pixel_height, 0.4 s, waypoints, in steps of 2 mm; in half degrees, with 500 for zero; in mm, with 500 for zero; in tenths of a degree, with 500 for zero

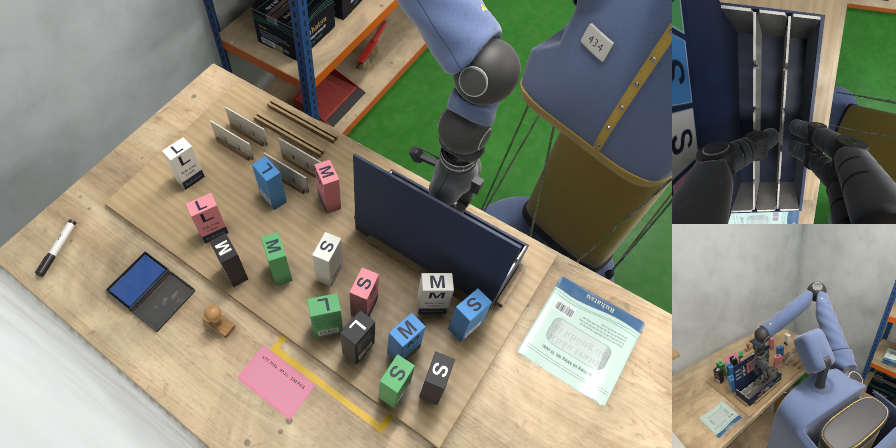R 171 907 559, 4 100 6, 60 -7 80, 11, tips 0 -18 176, 15 16 178, -15 16 178. Base. Camera 1916, -4 86 51, 100 5 0

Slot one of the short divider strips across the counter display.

R442200512500500500504t500498500i500502500m500502500 B500500500
